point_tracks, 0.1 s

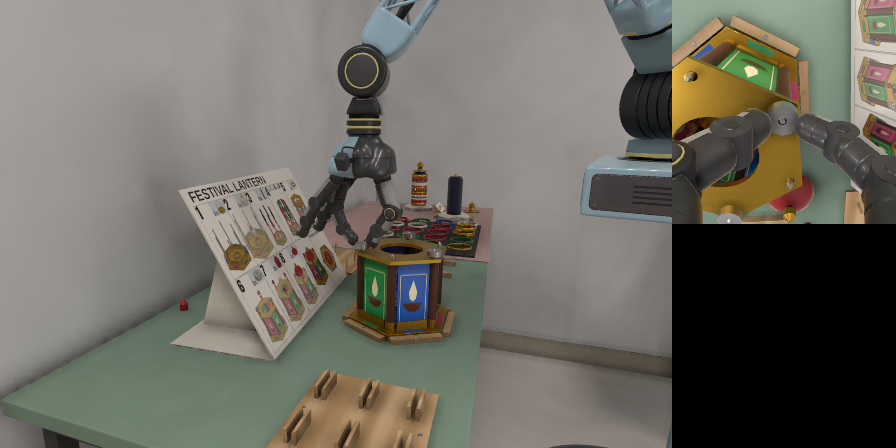R 47 19 789, 0 98 21, -88 -10 46, 16, tips 0 -21 175, 30 107 170, 0 18 177, -30 107 170. Camera 357, 0 -98 -21
0: (362.1, 166.9, 0.763)
1: (370.1, 234.5, 0.781)
2: (352.0, 232.2, 0.797)
3: (0.000, -0.021, 0.175)
4: (0.030, 0.107, 0.170)
5: (0.000, 0.018, 0.177)
6: (-0.030, 0.107, 0.170)

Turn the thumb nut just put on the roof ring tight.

0: (362.3, 167.6, 0.764)
1: (365.0, 235.1, 0.781)
2: (357.6, 232.8, 0.798)
3: (0.000, -0.018, 0.174)
5: (0.000, 0.013, 0.175)
